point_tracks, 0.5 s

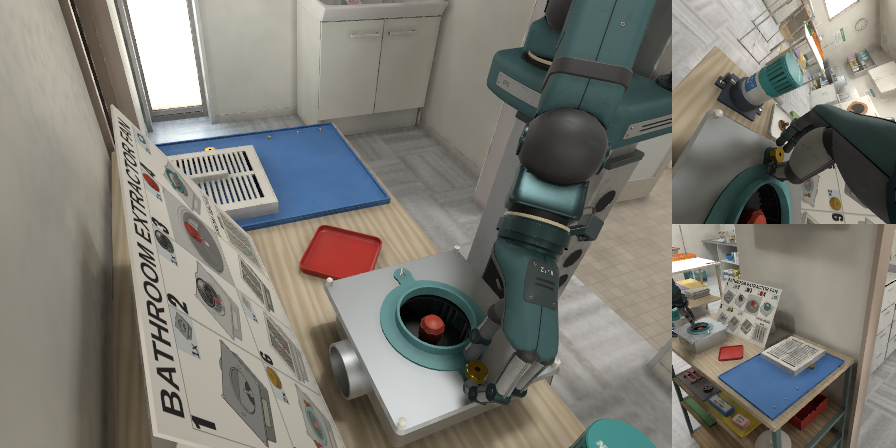R 150 151 449, -37 72 59, -4 62 -78, 27, tips 15 26 125, 21 68 125, 4 67 126. Base. Camera 496, 5 -77 -64
0: (555.2, 297.2, 0.378)
1: (473.5, 348.8, 0.467)
2: (483.4, 388.6, 0.431)
3: (0.015, 0.026, 0.125)
4: (0.021, 0.068, 0.125)
5: (0.004, 0.067, 0.126)
base: (0.000, 0.000, 0.000)

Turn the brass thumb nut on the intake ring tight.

0: (579.7, 295.8, 0.412)
1: (468.9, 347.1, 0.464)
2: (494.6, 386.8, 0.433)
